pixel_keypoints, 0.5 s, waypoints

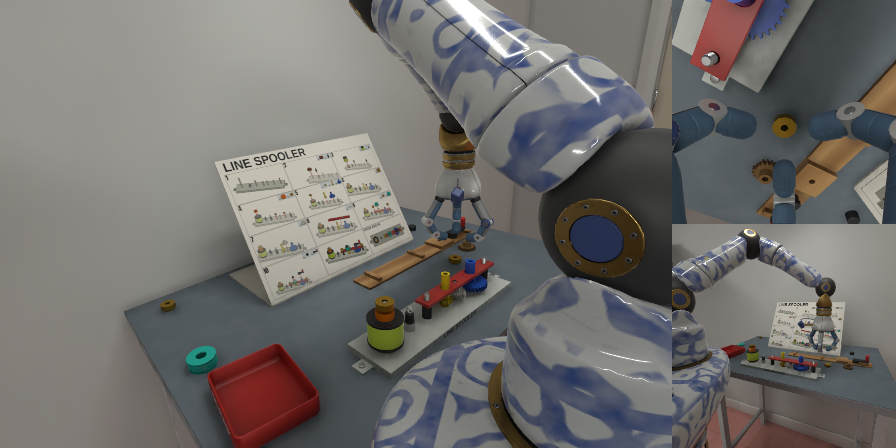R 248 29 769, 8 94 33, -67 -20 71, 40, tips 0 -30 132, 24 14 132, -23 14 132. Base. Camera 1185, -8 -94 -35

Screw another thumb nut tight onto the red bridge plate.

R620455553631539553604528554t500502501i501501501m499501501 B500500500
